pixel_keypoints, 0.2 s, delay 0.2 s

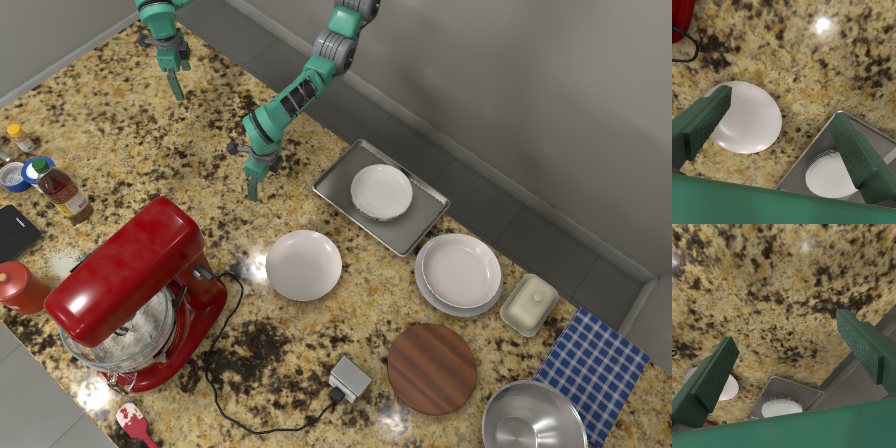R -433 -404 1435, 0 48 88, 1 -88 48, 104. L -196 -116 1375, -13 44 89, 42 -79 45, 104. Base. Camera 1439, 5 -45 -89

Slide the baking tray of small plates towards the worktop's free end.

R344243503347318501354269502 L435399506443411505425463503
